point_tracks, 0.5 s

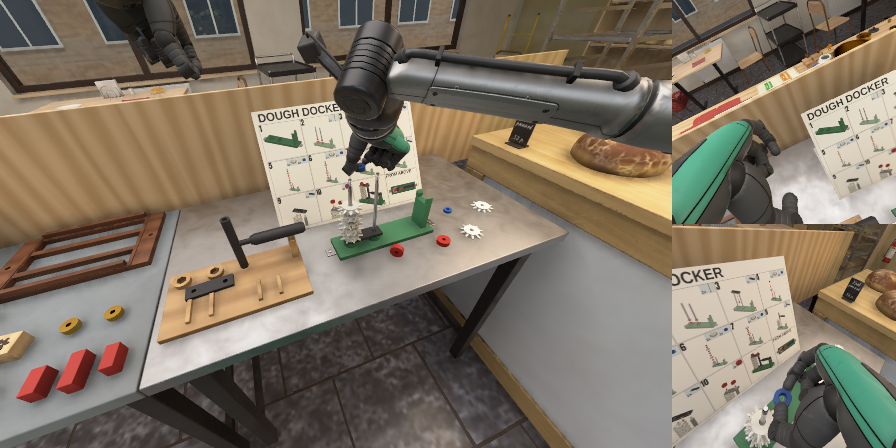R 44 -103 450, -26 53 81, 70 -47 53, 8, tips 17 30 107, 18 61 108, 6 45 62, -10 42 56, -22 42 50. L -206 -221 368, 29 67 68, 35 59 -73, 30, tips 15 -16 107, 16 -78 108, 7 -43 74, -10 -40 66, -21 -39 59. Base. Head 10 24. Camera 417, -5 -77 -64
0: (386.5, 109.4, 0.353)
1: (353.6, 170.6, 0.442)
2: (363.4, 165.3, 0.457)
3: (0.017, 0.030, 0.107)
4: (0.018, 0.061, 0.108)
5: (0.006, 0.045, 0.062)
6: (-0.010, 0.042, 0.056)
7: (-0.022, 0.042, 0.050)
10: (130.9, -32.2, 0.286)
11: (198.3, 80.2, 0.349)
12: (200.4, 75.2, 0.386)
13: (0.015, -0.016, 0.107)
14: (0.016, -0.078, 0.108)
15: (0.007, -0.043, 0.074)
16: (-0.010, -0.040, 0.066)
17: (-0.021, -0.039, 0.059)
base: (0.000, 0.000, 0.000)
head: (0.174, 0.418)

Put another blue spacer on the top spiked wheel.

0: (372.7, 122.5, 0.369)
1: (345.0, 177.8, 0.461)
2: (352.0, 174.0, 0.472)
3: (0.018, 0.033, 0.104)
4: (0.019, 0.056, 0.105)
5: (0.006, 0.044, 0.063)
6: (-0.011, 0.043, 0.055)
10: (131.0, -32.7, 0.286)
11: (198.4, 79.7, 0.349)
12: (200.5, 74.8, 0.386)
15: (0.007, -0.044, 0.073)
16: (-0.010, -0.040, 0.065)
head: (0.172, 0.419)
